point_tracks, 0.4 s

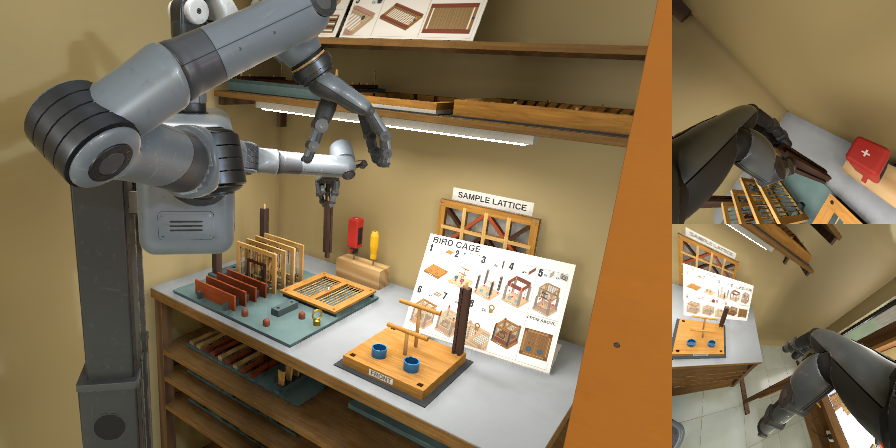R 13 -111 881, -6 96 29, 98 -1 22, 96, tips 17 -13 122, 29 106 123, 6 107 125, -18 107 121. L -25 -72 1905, -5 96 27, 48 26 -84, 16, tips 16 -30 123, 25 -63 124, 6 -62 124, -13 -42 57. Camera 1588, 6 -96 -29
0: (347.6, 79.1, 0.847)
1: (307.9, 154.5, 0.869)
2: (377.1, 155.8, 0.894)
3: (0.017, -0.013, 0.122)
4: (0.029, 0.106, 0.123)
5: (0.006, 0.107, 0.125)
6: (-0.018, 0.107, 0.121)
10: (329.3, 168.8, 1.873)
11: (330.3, 203.7, 1.889)
12: (325.4, 201.4, 1.920)
13: (0.016, -0.030, 0.123)
14: (0.025, -0.063, 0.124)
15: (0.006, -0.062, 0.124)
16: (-0.013, -0.042, 0.057)

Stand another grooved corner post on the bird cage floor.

0: (347.3, 79.0, 0.847)
1: (307.6, 154.4, 0.869)
2: (376.9, 155.8, 0.894)
4: (0.029, 0.106, 0.124)
10: (345.8, 175.4, 1.798)
11: (344.6, 211.2, 1.819)
12: (342.8, 209.6, 1.839)
13: (0.021, -0.061, 0.110)
14: (0.024, -0.049, 0.119)
15: (0.006, -0.047, 0.117)
16: (-0.013, -0.041, 0.057)
